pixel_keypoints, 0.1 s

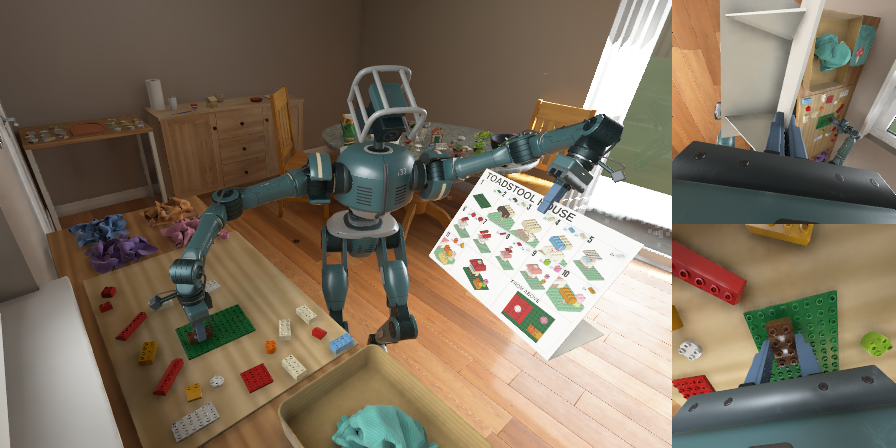R -377 297 1021, -3 86 51, -58 -43 69, 31. L 503 -37 893, -48 84 25, -77 -27 -58, 3. Base. Camera 828, 3 -86 -50

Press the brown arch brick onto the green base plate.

R356613506366669509361655501 L738410500705474502707477497 B500500500
